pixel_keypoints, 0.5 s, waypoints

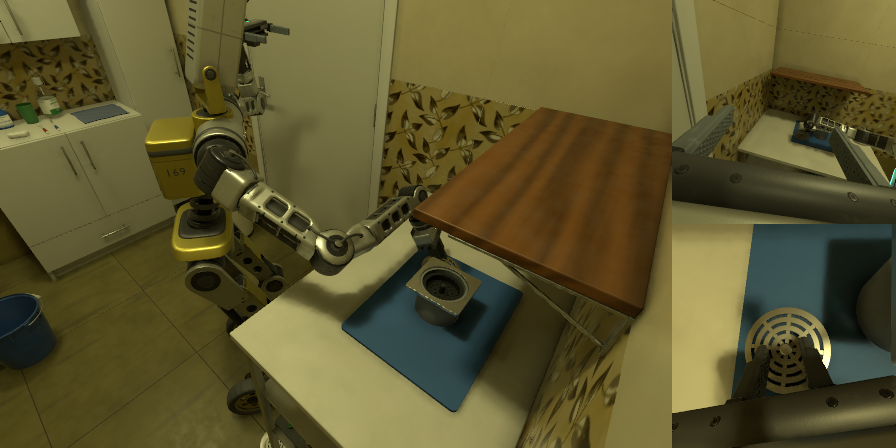R 298 100 944, 46 82 34, -42 54 -73, 35. L -196 -603 1065, 87 36 -35, -50 58 -64, 110. Base. Camera 1510, 1 -80 -60

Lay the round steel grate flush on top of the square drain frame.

R588505506
